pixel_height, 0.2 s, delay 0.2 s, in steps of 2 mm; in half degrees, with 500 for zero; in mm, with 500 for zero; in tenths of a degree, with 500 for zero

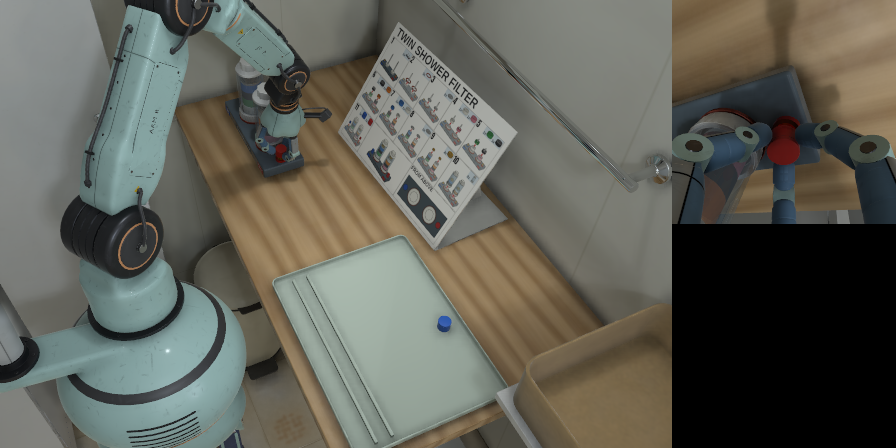R -115 1039 1146, -10 98 17, -42 11 -90, 23, tips 0 -19 146, 16 9 146, -17 10 146. Base. Camera 1950, 1 75 66, 100 -1 0

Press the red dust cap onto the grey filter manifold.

R280148454500500500501t500499500i500500500m500500500 B500500500
